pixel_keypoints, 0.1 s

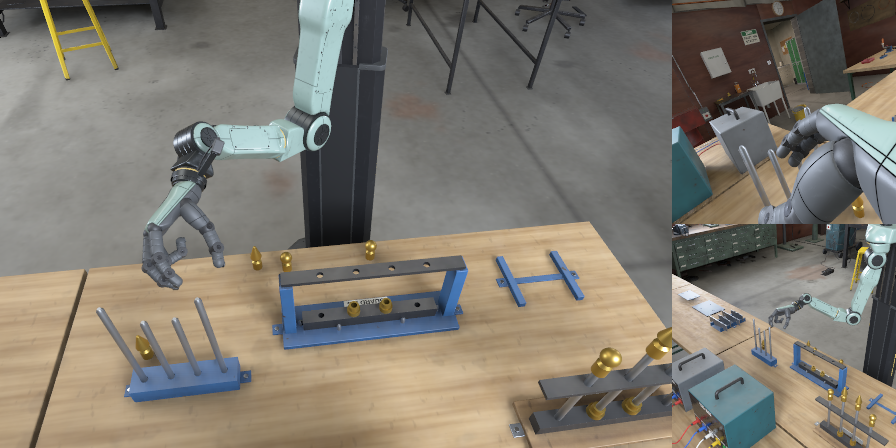R -247 79 815, 48 87 -7, -75 36 -56, 63, tips 19 15 149, 31 97 150, 8 97 150, -13 48 80. Camera 881, 1 -70 -72

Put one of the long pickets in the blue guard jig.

R314480509360557486318580497t500504500i500495500m500495500r500500500
